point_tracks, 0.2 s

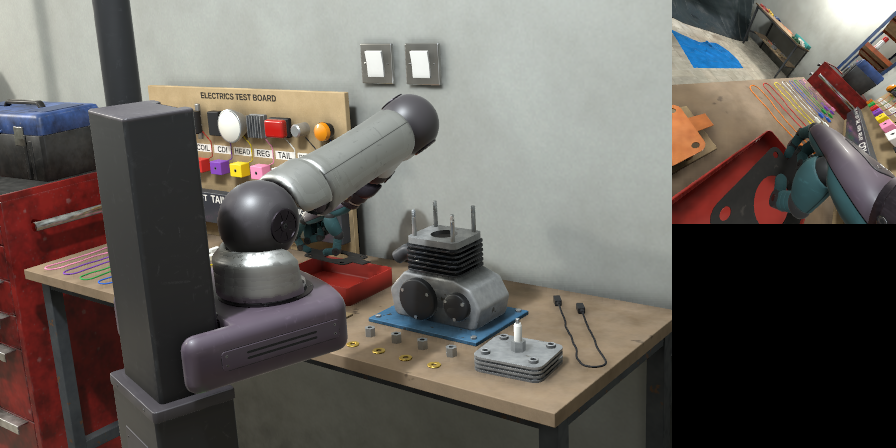R -40 67 1988, -4 95 30, -94 -14 31, 15, tips 17 26 107, 18 66 109, 6 45 63, -10 43 56, -22 41 51. Base. Camera 1451, -7 -96 -26
0: (318.1, 199.8, 1.953)
1: (323.7, 256.1, 1.983)
2: (308.2, 253.6, 1.994)
3: (0.017, 0.026, 0.107)
4: (0.018, 0.066, 0.109)
5: (0.006, 0.045, 0.063)
6: (-0.010, 0.043, 0.056)
7: (-0.022, 0.041, 0.051)
base: (0.000, 0.000, 0.000)

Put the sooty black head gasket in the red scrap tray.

0: (317.9, 201.5, 1.953)
1: (320.5, 257.3, 1.986)
2: (311.5, 255.8, 1.992)
3: (0.017, 0.028, 0.104)
4: (0.018, 0.060, 0.107)
6: (-0.010, 0.044, 0.056)
7: (-0.021, 0.041, 0.051)
